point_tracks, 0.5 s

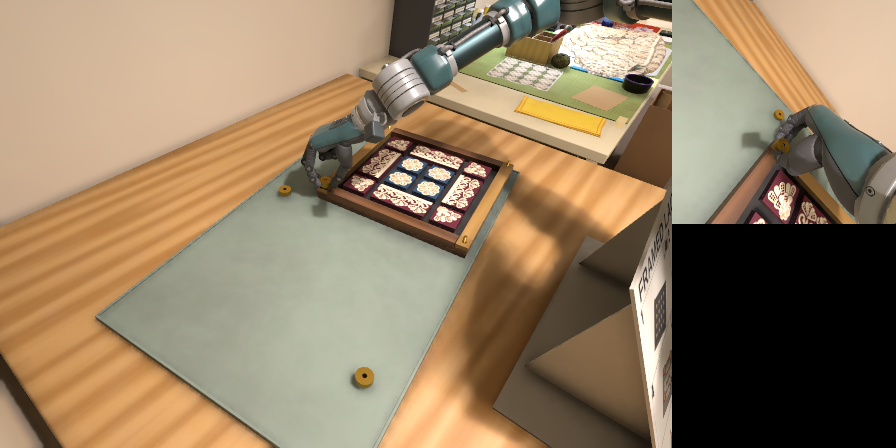R -17 -83 806, -8 74 67, -96 -23 15, 15, tips 14 34 123, 24 62 125, 6 66 125, -9 41 57, -21 41 52. Base. Camera 522, 3 -75 -66
0: (330.5, 122.8, 0.725)
1: (335.0, 181.5, 0.803)
2: (317.3, 177.5, 0.808)
3: (0.014, 0.034, 0.123)
4: (0.024, 0.062, 0.125)
5: (0.006, 0.066, 0.125)
6: (-0.009, 0.041, 0.057)
7: (-0.021, 0.041, 0.052)
base: (0.000, 0.000, 0.000)

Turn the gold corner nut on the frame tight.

0: (328.7, 124.2, 0.722)
1: (328.5, 182.7, 0.800)
2: (323.0, 177.0, 0.811)
3: (0.019, 0.055, 0.115)
4: (0.022, 0.050, 0.121)
5: (0.006, 0.054, 0.120)
6: (-0.010, 0.043, 0.056)
7: (-0.021, 0.041, 0.051)
